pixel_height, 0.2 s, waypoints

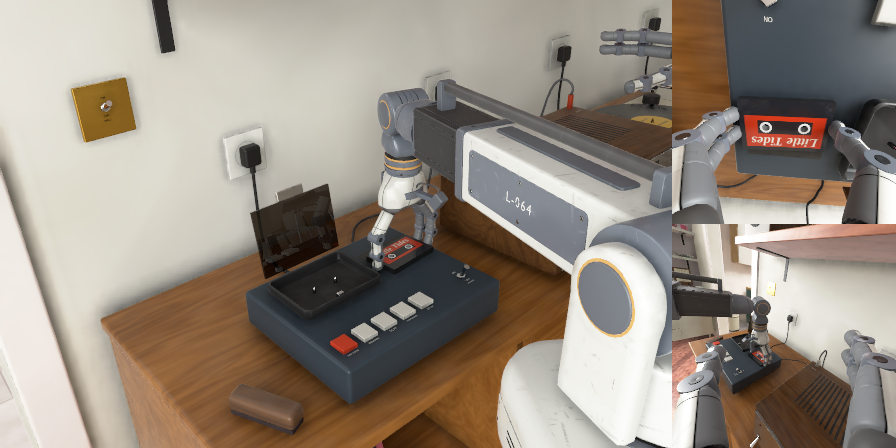R 425 256 964, -99 11 12, 10 -21 97, 126, tips 0 -75 146, 12 74 147, -12 74 147. L 84 544 924, -1 100 3, -74 1 -67, 96, tips 0 58 145, 12 -55 146, -12 -55 147. Camera 630, -2 47 88, 100 5 0

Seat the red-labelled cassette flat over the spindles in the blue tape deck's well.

R621062374500498500500 L401245091502500500485t500489500i500507500m500506500
